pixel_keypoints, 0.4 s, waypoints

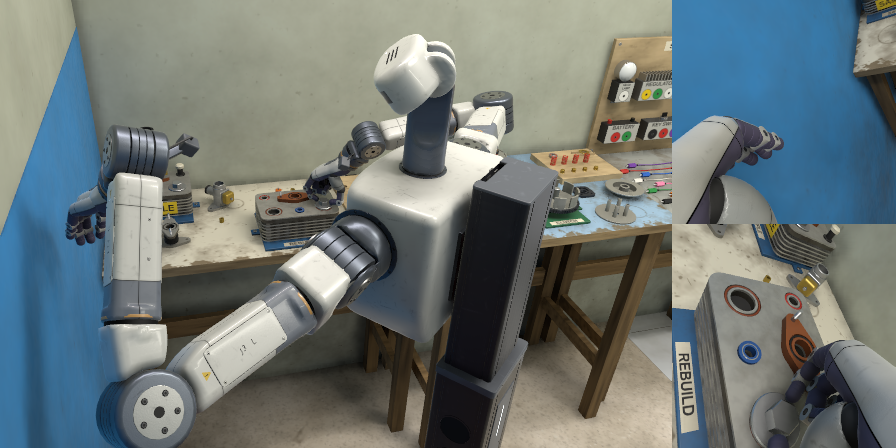R -31 -53 1618, -4 87 50, -91 -24 34, 17, tips 17 24 107, 17 69 108, 6 44 72, -10 41 61, -21 39 57. L -339 35 964, -3 85 52, 79 34 -51, 96, tips 15 12 123, 21 -106 124, 4 -106 125, -13 -107 122, -28 -104 102. Base. Camera 879, 3 -86 -52

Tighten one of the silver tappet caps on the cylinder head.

R486403506492468506478462507t500500500i500500500m500500501r500500503l500500502 L271430500 B500500500
